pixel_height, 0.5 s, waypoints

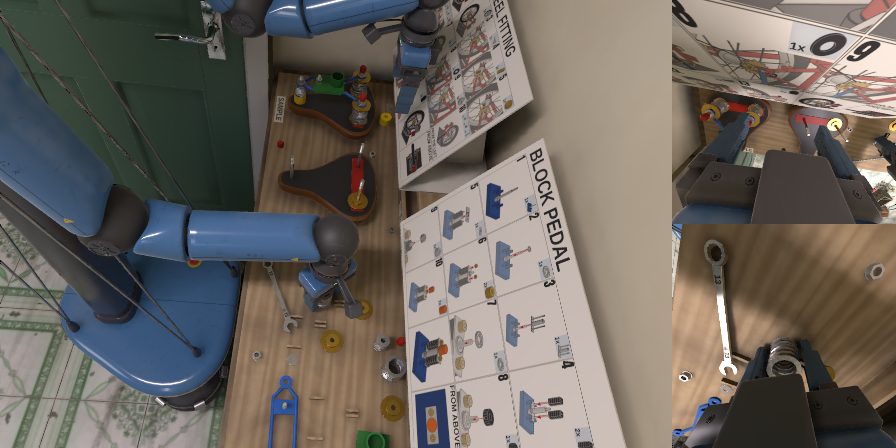R 65 834 347, 0 100 0, 79 0 62, 47. L 203 641 723, 0 100 0, -3 0 -100, 94. Base. Camera 865, 9 85 52, 99 -11 0

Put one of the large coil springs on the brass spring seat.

R323291045500500500481 L400088224 B500500500
